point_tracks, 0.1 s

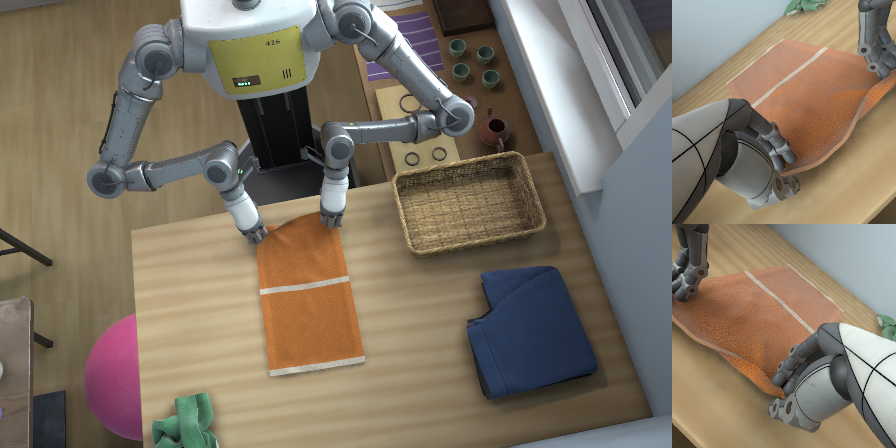R -214 12 1639, 11 35 93, 40 84 -36, 15, tips 16 36 134, 25 67 135, 6 66 135, -11 66 131. L -24 -26 1646, -4 38 93, 3 -93 38, 15, tips 16 -35 134, 25 -66 136, 6 -66 135, -11 -67 131. Base. Camera 1534, -4 -38 -92
0: (247.9, 211.6, 1.527)
1: (256.2, 222.2, 1.645)
2: (260.6, 232.7, 1.632)
3: (0.016, 0.036, 0.134)
4: (0.025, 0.067, 0.135)
5: (0.006, 0.066, 0.135)
6: (-0.011, 0.066, 0.131)
10: (327.9, 195.8, 1.535)
11: (326.7, 208.1, 1.652)
12: (326.3, 219.5, 1.639)
13: (0.016, -0.035, 0.134)
14: (0.025, -0.066, 0.136)
15: (0.006, -0.066, 0.135)
16: (-0.011, -0.067, 0.131)
base: (0.000, 0.000, 0.000)

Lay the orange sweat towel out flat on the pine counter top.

0: (247.3, 210.3, 1.528)
1: (255.3, 220.0, 1.647)
2: (260.4, 232.4, 1.632)
3: (0.015, 0.032, 0.134)
4: (0.024, 0.071, 0.135)
5: (0.006, 0.068, 0.135)
6: (-0.011, 0.069, 0.131)
10: (327.9, 194.8, 1.537)
11: (326.7, 206.3, 1.655)
12: (326.3, 219.4, 1.640)
13: (0.015, -0.032, 0.134)
14: (0.025, -0.069, 0.136)
15: (0.006, -0.070, 0.136)
16: (-0.011, -0.070, 0.131)
